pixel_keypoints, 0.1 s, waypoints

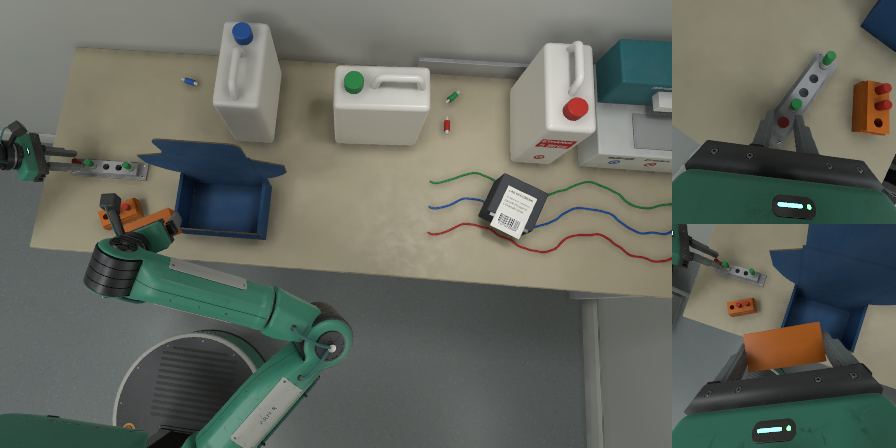R -372 10 823, -17 -27 95, 92 -38 5, 99. L -689 -167 1071, 55 -5 83, 38 90 -20, 29. Base. Camera 1883, -2 -20 -98

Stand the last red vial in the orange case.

R297535500291521500340491499 L186399507242417506237394507 B500501500
